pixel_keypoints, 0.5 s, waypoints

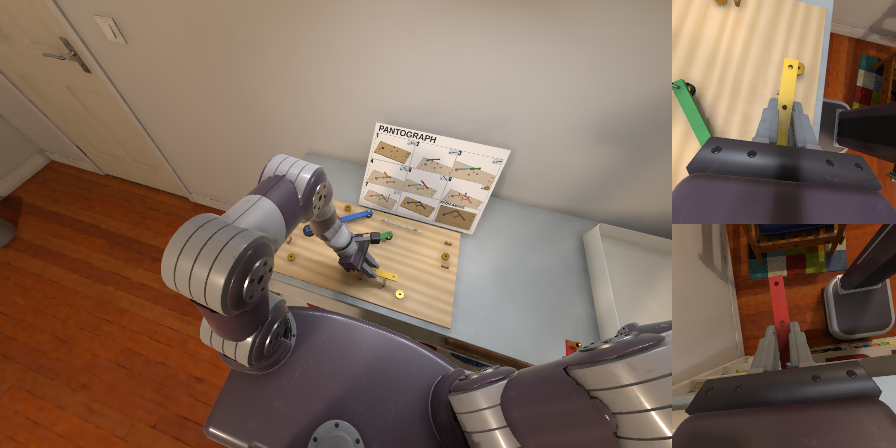R 521 417 589, -17 89 43, -95 -26 17, 19. L 107 136 809, 59 59 55, -32 80 -51, 19. Base. Head 19 57. Camera 841, 0 -54 -84

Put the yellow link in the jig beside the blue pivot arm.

R772734500744789503734784497 L514528493531558528530548517 B500500500
